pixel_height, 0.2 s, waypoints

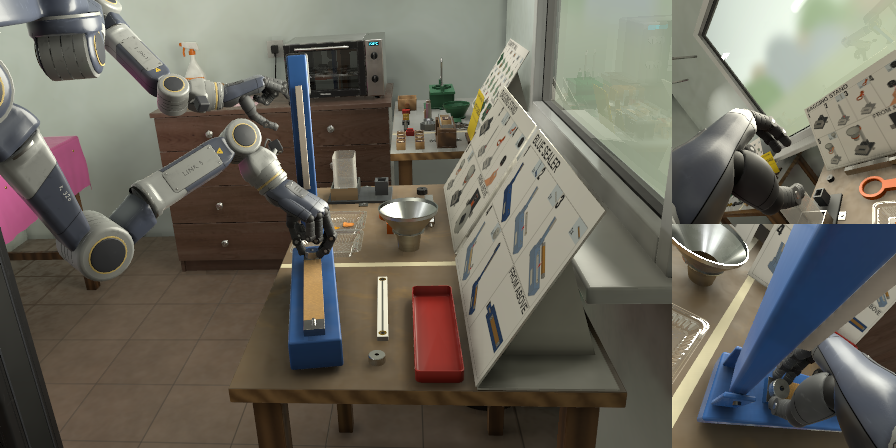R -78 471 1061, 0 100 0, 96 0 -27, 20, tips 14 29 125, 24 63 126, 6 66 126, -10 40 66, -22 39 60. L -140 281 1382, 67 71 22, -67 71 -22, 48, tips 15 -15 124, 24 -78 125, 6 -79 125, -10 -40 66, -21 -39 59. Base. Camera 554, -3 37 93, 100 7 0

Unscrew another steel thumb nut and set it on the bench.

R310247083500480500484t503513496i499495498m500494497r500500498l501500498 L281113273500500500500t500500500i500500500m500500500r500500500l500500500 B500500500
